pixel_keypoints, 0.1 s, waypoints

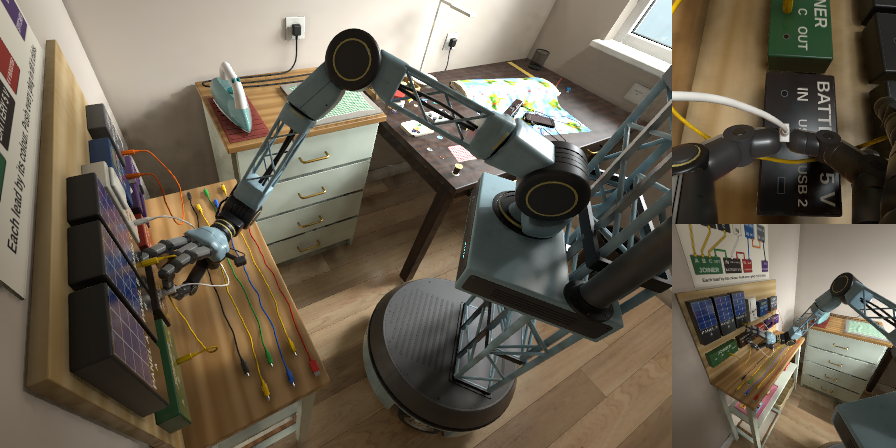R -362 142 705, -39 65 -65, 12 -67 -73, 2, tips 0 -14 157, 30 94 176, 0 12 160, -30 94 177. Base. Camera 1519, 10 -66 -75

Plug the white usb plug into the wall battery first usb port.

R368539500333600496330595503t500501499i500517491m500496497r500517491 B500500500
